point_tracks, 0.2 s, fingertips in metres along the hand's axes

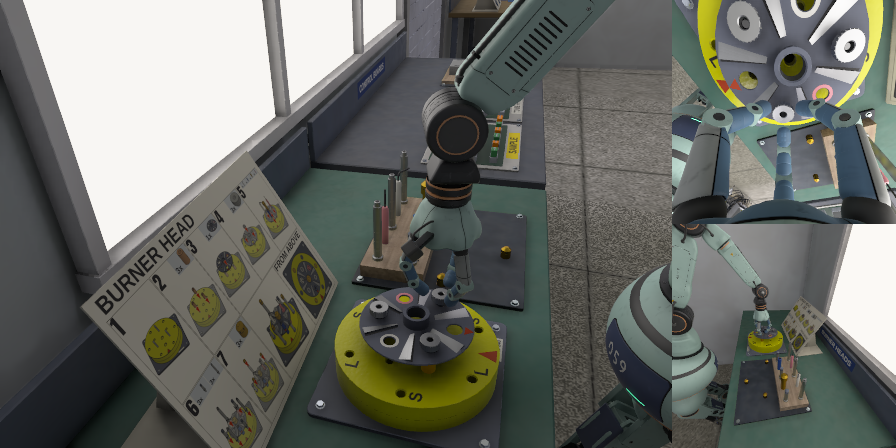R 154 93 752, 5 85 52, -37 -47 80, 33, tips 0 -25 147, 21 12 147, -22 12 147. Base. Camera 1448, -5 -86 -51
0: (445.4, 215.9, 0.690)
1: (450.0, 296.8, 0.731)
2: (430.5, 276.2, 0.773)
3 thumb: (0.000, -0.025, 0.147)
4 index: (0.021, 0.012, 0.147)
5 middle: (-0.022, 0.012, 0.147)
base: (0.000, 0.000, 0.000)

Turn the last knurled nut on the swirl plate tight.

0: (445.0, 215.5, 0.691)
1: (456.7, 292.8, 0.737)
2: (424.1, 279.6, 0.767)
4 index: (0.021, 0.011, 0.147)
